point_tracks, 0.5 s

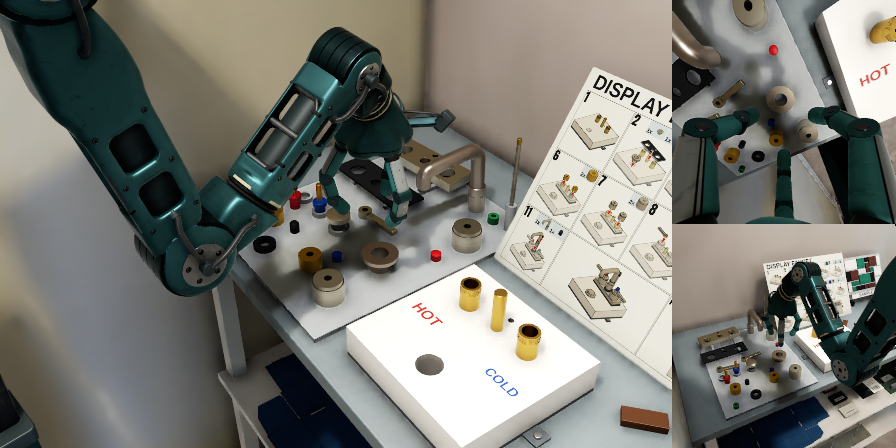R 52 -29 1004, 4 80 59, -46 54 -70, 65, tips 0 -41 152, 35 20 152, -35 20 152. Base. Camera 693, -4 -80 -59
0: (372.1, 123.5, 0.933)
1: (385.9, 185.9, 1.034)
2: (359.2, 218.4, 0.974)
3: (0.000, -0.041, 0.152)
4: (0.035, 0.020, 0.152)
5: (-0.035, 0.020, 0.152)
base: (0.000, 0.000, 0.000)

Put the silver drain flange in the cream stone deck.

0: (376.8, 155.6, 0.970)
1: (389.7, 212.6, 1.071)
2: (364.4, 245.7, 1.011)
3: (0.000, -0.040, 0.152)
4: (0.036, 0.021, 0.152)
5: (-0.035, 0.021, 0.152)
